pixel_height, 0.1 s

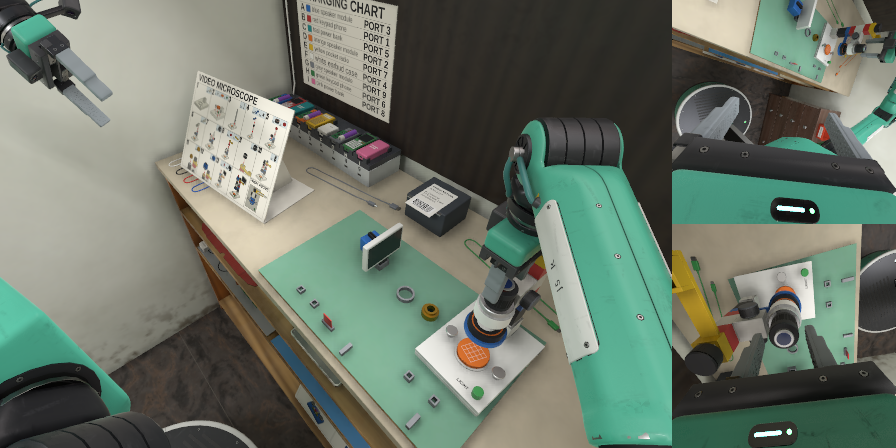R 226 407 314, 2 100 3, -80 4 -59, 52. L -384 245 552, 61 76 -22, 57 -62 -54, 110. Camera 651, -2 68 73, 100 3 0

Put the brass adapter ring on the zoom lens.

R502271256499497498500 L099105406500500500500
